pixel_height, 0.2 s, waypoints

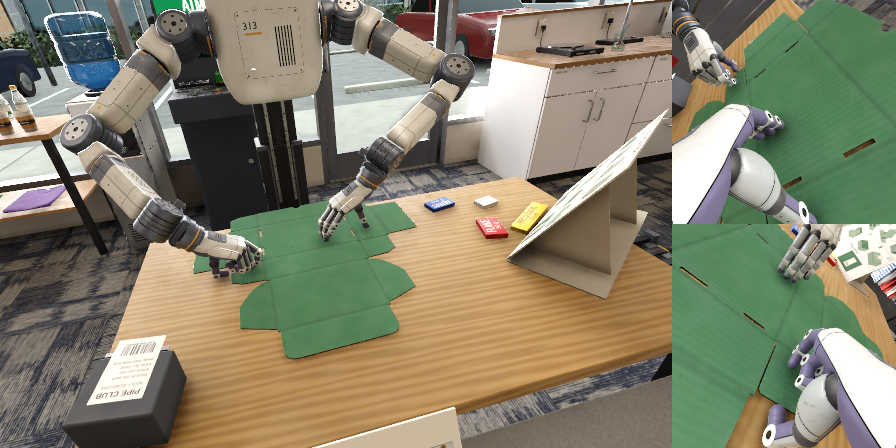R -264 528 658, 10 99 2, 96 -10 26, 29, tips 16 16 107, 16 77 107, 6 43 74, -10 40 66, -22 39 60. L -14 513 805, -3 100 -2, 96 3 29, 96, tips 15 13 123, 21 -106 124, 4 -106 125, -13 -107 122, -28 -104 102. Base. Camera 528, -4 53 85, 100 7 0

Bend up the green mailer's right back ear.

R240273000500500500501t500500500i500500500m501500500r500500500l501499500 L344230007501500499500t500498501i500500500m500500501 B500500500
